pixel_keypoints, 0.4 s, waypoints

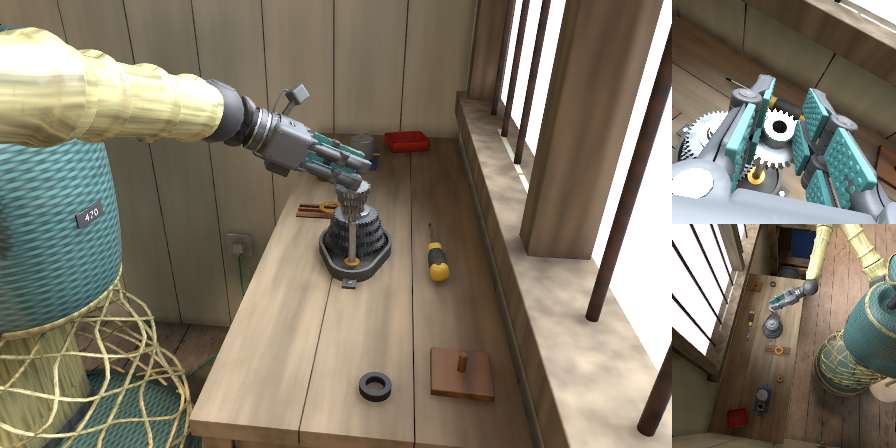R 24 -89 834, 86 30 41, 24 47 -85, 28. Camera 521, 0 -87 -49

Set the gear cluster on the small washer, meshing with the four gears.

R448405520511436514517450526
